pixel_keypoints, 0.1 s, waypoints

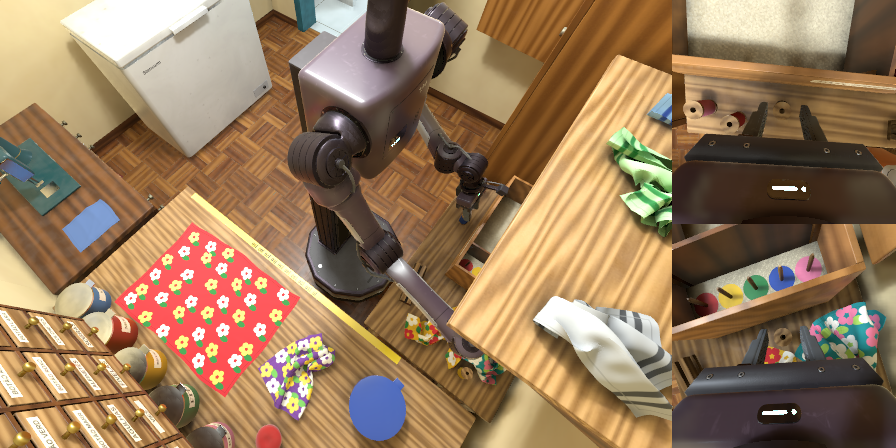R 447 248 922, 40 8 91, 62 71 -33, 45. L 454 -41 1054, 31 57 76, -62 73 -30, 46. Base. Camera 1879, -4 -41 -91

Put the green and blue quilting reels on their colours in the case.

R651637504640612504658637505 L633445506628489506636472503 B500500500
